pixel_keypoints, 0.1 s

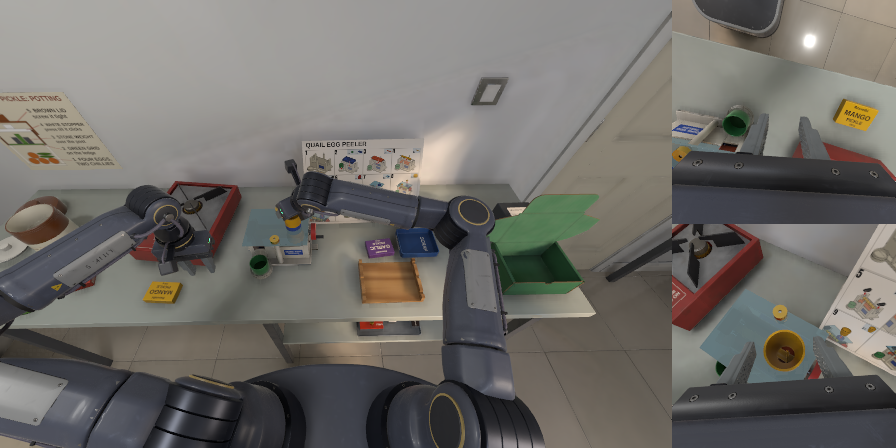R -130 -45 758, -39 11 92, 80 -46 39, 71. L -339 113 655, 0 65 76, -99 13 -10, 37. Base. Camera 1558, 0 -64 -77

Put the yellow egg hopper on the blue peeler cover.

R474458455447482461475461463 L344523500354567500378563500 B500500500
